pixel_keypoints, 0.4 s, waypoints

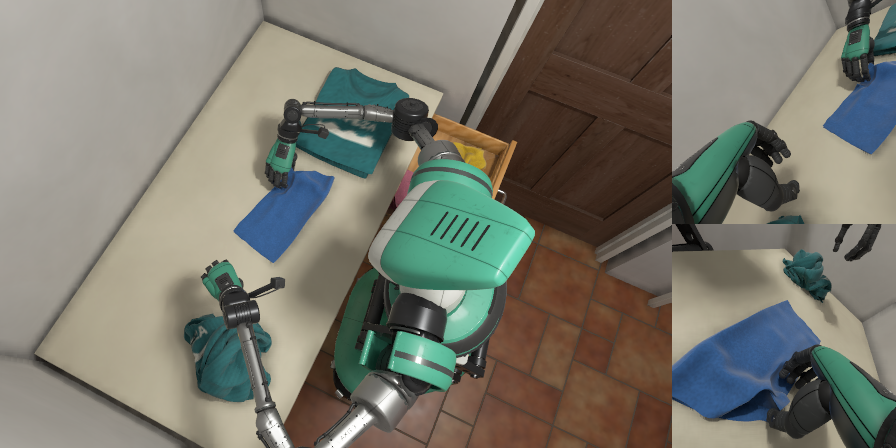R -148 -148 1505, -1 38 93, -37 86 -35, 45, tips 15 17 124, 21 77 125, 4 77 125, -12 76 122, -28 77 109. L -263 140 1224, -11 23 97, 54 83 -14, 32, tips 15 -23 124, 21 -70 126, 4 -70 125, -13 -71 121, -28 -73 109. Base. Camera 2187, 2 -35 -93

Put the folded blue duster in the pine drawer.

R446396476456410479444440477t500495500i500503500m500503500r500505500l500506500 L390572500401597500389567500t500499500i500499500m500500500l500500500 B500500500
